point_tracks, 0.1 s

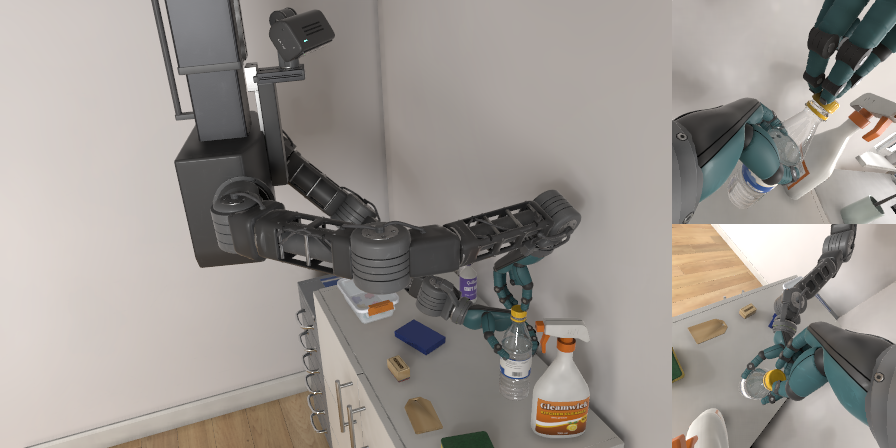R 373 163 1232, 21 94 25, -56 -9 82, 18, tips 15 30 125, 24 63 125, 6 62 125, -10 41 65. L 386 267 1267, 31 68 -66, -95 21 -22, 52, tips 15 -15 124, 21 -81 125, 4 -82 125, -12 -84 122. Base. Camera 955, -9 -89 -44
0: (508.0, 247.5, 1.202)
1: (523.6, 303.8, 1.217)
2: (508.8, 300.1, 1.248)
3: (0.015, 0.030, 0.125)
4: (0.024, 0.063, 0.125)
5: (0.006, 0.062, 0.125)
6: (-0.010, 0.041, 0.065)
10: (489.9, 305.2, 1.347)
11: (502.0, 353.3, 1.259)
12: (531.9, 344.6, 1.275)
13: (0.015, -0.015, 0.124)
14: (0.021, -0.081, 0.125)
15: (0.004, -0.082, 0.125)
16: (-0.012, -0.084, 0.122)
base: (0.000, 0.000, 0.000)

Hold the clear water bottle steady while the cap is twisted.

0: (508.0, 247.5, 1.202)
1: (524.0, 303.8, 1.216)
2: (508.5, 299.9, 1.249)
3: (0.015, 0.029, 0.125)
4: (0.024, 0.065, 0.125)
5: (0.006, 0.064, 0.125)
10: (489.9, 305.2, 1.347)
11: (505.2, 352.4, 1.261)
12: (528.8, 345.5, 1.274)
13: (0.016, -0.051, 0.114)
14: (0.020, -0.057, 0.120)
15: (0.004, -0.071, 0.123)
16: (-0.012, -0.078, 0.121)
